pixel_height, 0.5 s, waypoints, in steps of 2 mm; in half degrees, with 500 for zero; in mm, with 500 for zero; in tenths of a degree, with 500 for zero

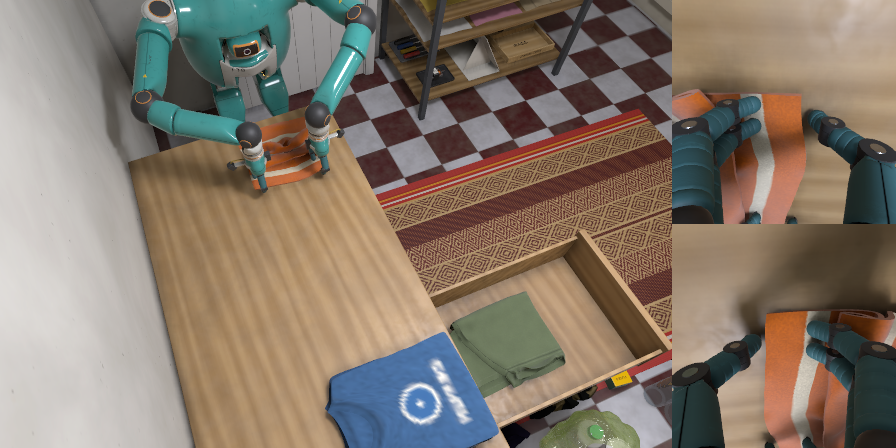R -269 1285 911, -2 100 4, -36 -5 93, 42, tips 0 -30 145, 12 29 146, -12 29 146. L -83 1285 980, -2 100 5, 37 5 -93, 43, tips 0 31 146, 12 -29 146, -12 -29 147. Base. Camera 2103, -2 86 50, 100 2 0

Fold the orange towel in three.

R259179409503500501485t500508500i500492500m500492500 L318161408503500501483t500491500i500510500m500509500 B500500500
